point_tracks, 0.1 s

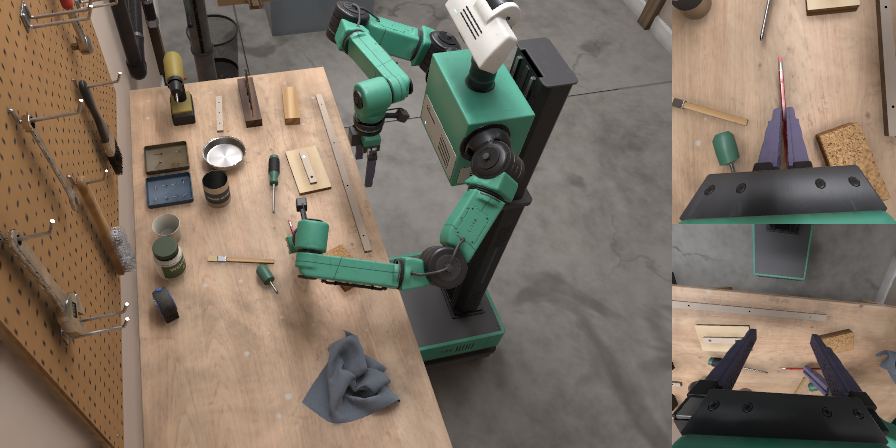R 67 -135 1438, -3 59 80, 23 79 -57, 80. L -92 55 1471, -18 13 97, 95 -23 21, 6. Camera 2134, 3 -60 -80
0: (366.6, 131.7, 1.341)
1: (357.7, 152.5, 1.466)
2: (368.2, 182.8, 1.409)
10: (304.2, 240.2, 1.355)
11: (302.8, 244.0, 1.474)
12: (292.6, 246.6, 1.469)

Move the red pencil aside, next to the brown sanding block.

0: (366.5, 131.8, 1.341)
1: (357.6, 152.6, 1.466)
2: (368.1, 182.9, 1.409)
10: (304.3, 243.7, 1.365)
11: (301.7, 247.5, 1.484)
12: (294.0, 249.5, 1.480)
